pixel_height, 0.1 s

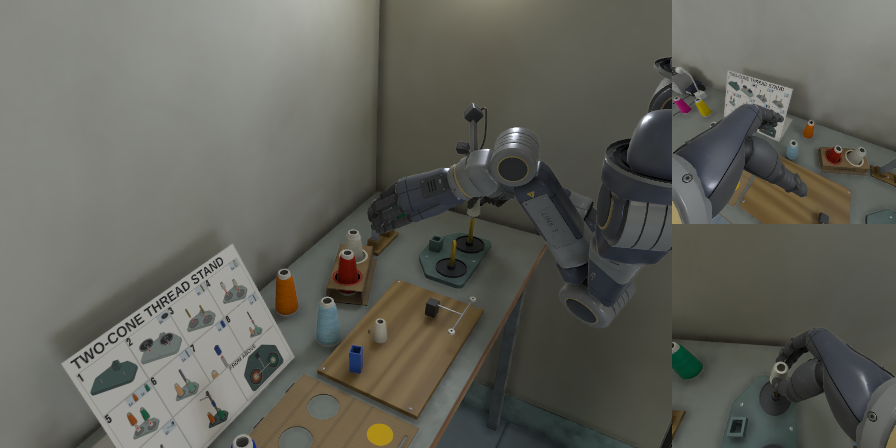R 346 725 1270, -29 86 41, 76 -5 65, 19, tips 15 29 124, 23 63 125, 6 63 125, -10 43 56, -22 42 51. L 114 512 875, -15 80 58, 98 4 19, 96, tips 15 12 123, 21 -106 124, 4 -106 125, -13 -107 122, -28 -104 102. Base. Camera 865, -1 53 85, 100 2 0

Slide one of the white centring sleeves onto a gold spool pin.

R475201138500500500485t501514496i499494498m500492497r500500500l501499501 L405208352 B500500500
